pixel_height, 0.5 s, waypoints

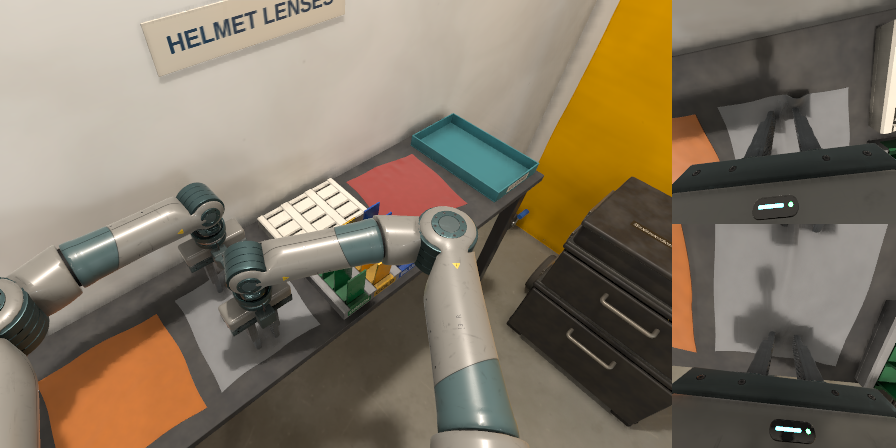R -141 815 382, 0 100 0, 79 0 61, 33. L -249 815 519, 0 100 0, 79 0 61, 33. Base. Camera 829, 1 76 65, 100 -1 0

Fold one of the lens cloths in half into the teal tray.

R264335012499500501503 L225280013500500500503 B500500500
